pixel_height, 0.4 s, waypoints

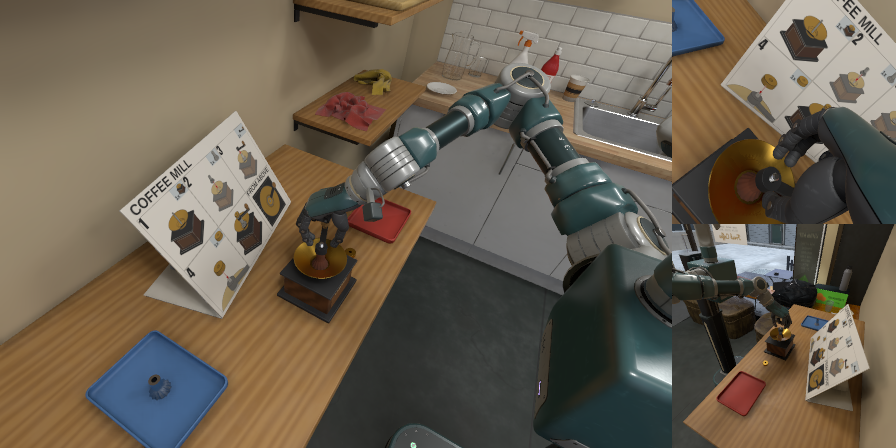R 16 506 494, 0 100 0, -98 0 17, 33, tips 15 22 124, 23 70 125, 6 71 125, -10 40 66, -21 39 60. Base. Camera 675, 6 68 73, 100 -9 0

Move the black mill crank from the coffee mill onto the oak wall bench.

R321245150500500500488t500506500i500492500m500492500l500500500 B500500500
